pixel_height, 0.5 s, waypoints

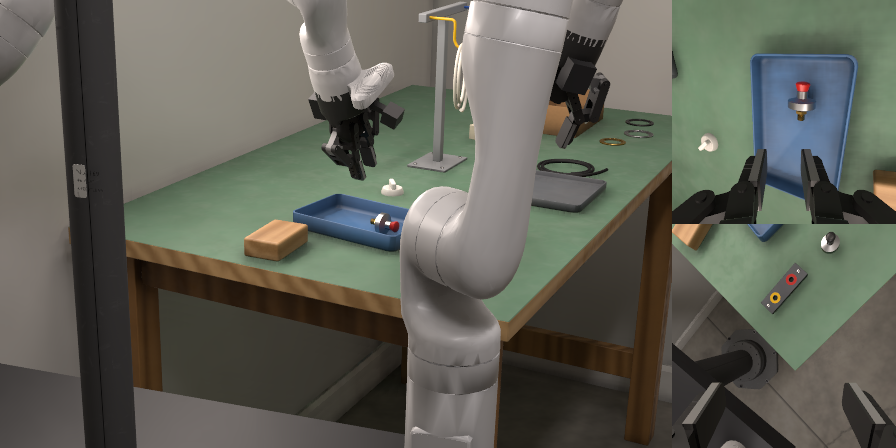R 254 348 1392, -29 94 19, 94 24 25, 85. L 44 462 1658, 26 90 36, -51 44 -74, 27. Camera 591, 0 32 95, 100 -1 0

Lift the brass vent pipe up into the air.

L370208046500502500500
